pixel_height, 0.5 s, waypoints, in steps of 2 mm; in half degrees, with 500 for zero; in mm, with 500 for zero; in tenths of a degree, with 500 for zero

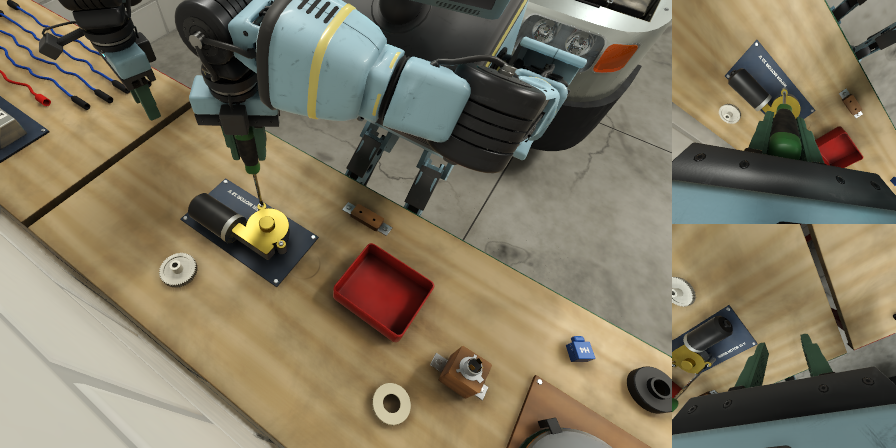R -330 469 544, -1 100 0, -64 -1 77, 46. L -124 444 411, -1 100 0, 100 1 2, 29. Base. Camera 1494, 3 85 53, 100 -3 0

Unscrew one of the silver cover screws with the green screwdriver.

R145103512 L248151524500443500471 B500500500
